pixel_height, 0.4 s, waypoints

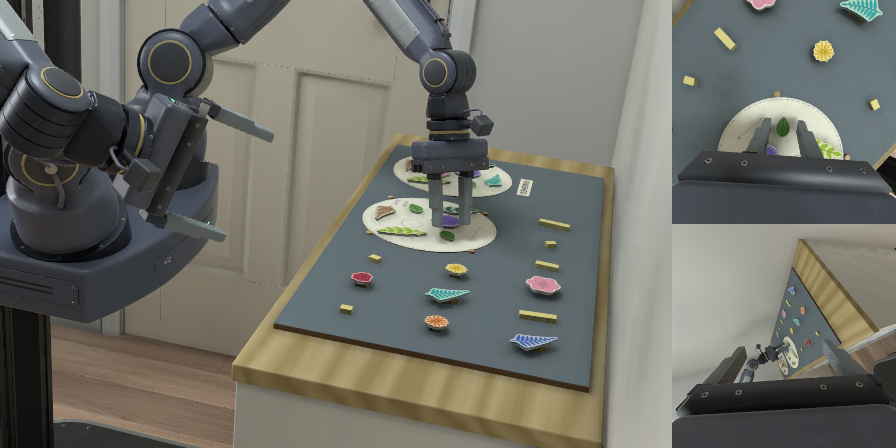R -74 406 1036, 80 42 42, -37 91 -20, 110. L 229 607 1469, 11 95 -28, -93 0 -38, 36. Base. Camera 653, 3 39 92, 100 -8 0

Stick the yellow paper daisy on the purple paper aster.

R235182247500500500500 L455238061498445498504 B500500500
